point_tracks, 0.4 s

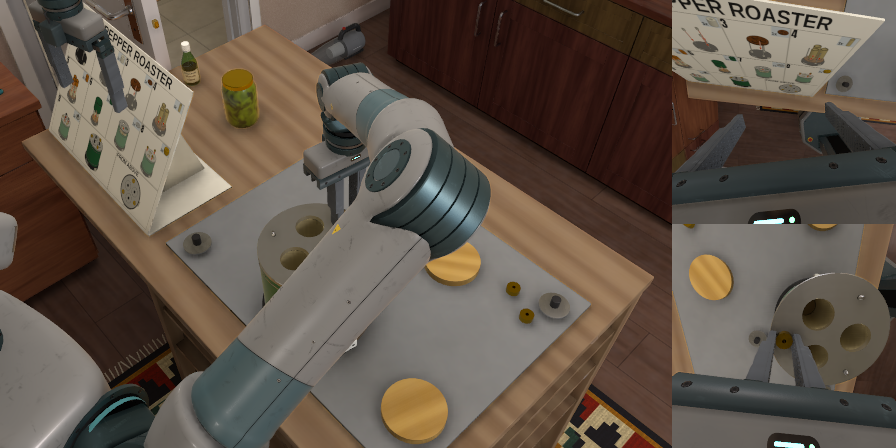R 17 -14 1134, 1 66 75, -82 43 -37, 25. L -446 -243 1232, 1 66 75, 84 40 -36, 128. Base. Camera 1056, -1 -66 -75
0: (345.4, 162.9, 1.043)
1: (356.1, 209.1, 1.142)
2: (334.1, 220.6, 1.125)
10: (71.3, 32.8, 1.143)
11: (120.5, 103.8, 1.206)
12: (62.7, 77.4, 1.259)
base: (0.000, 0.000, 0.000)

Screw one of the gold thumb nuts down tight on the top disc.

0: (346.3, 163.1, 1.043)
1: (359.8, 207.9, 1.143)
2: (332.0, 222.4, 1.122)
10: (71.3, 32.9, 1.143)
11: (120.6, 103.8, 1.206)
12: (62.8, 77.4, 1.259)
